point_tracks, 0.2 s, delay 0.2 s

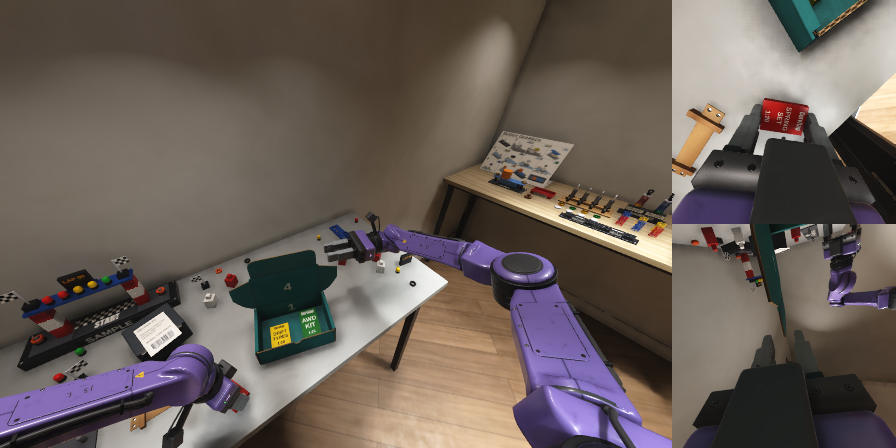R -18 82 650, -95 18 -24, 30 54 -79, 30. L -253 415 546, 8 71 70, 88 27 -38, 60. Base. Camera 682, 0 -81 -58
0: (366.9, 243.1, 0.679)
1: (326.6, 246.1, 0.670)
2: (331.4, 257.1, 0.630)
10: (207.5, 383.0, 0.462)
11: (243.2, 402.9, 0.530)
12: (219.8, 384.4, 0.561)
base: (0.000, 0.000, 0.000)

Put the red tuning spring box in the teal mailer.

0: (367.0, 243.1, 0.679)
1: (326.6, 246.1, 0.669)
2: (331.5, 257.1, 0.630)
10: (204.7, 358.3, 0.426)
11: (243.0, 380.9, 0.498)
12: (217.9, 365.5, 0.524)
